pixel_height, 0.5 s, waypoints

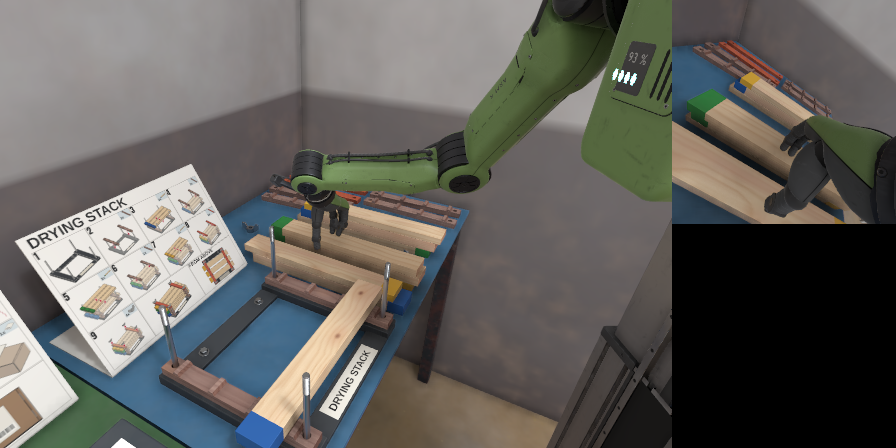R -9 501 817, -2 100 -4, 51 5 86, 67, tips 15 6 125, 24 88 126, 6 88 126, -10 40 66. Base. Camera 609, 1 50 87, 100 -3 0

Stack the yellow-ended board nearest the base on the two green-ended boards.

R325235108t500499500i500500500m500500500r500500500 B499500526
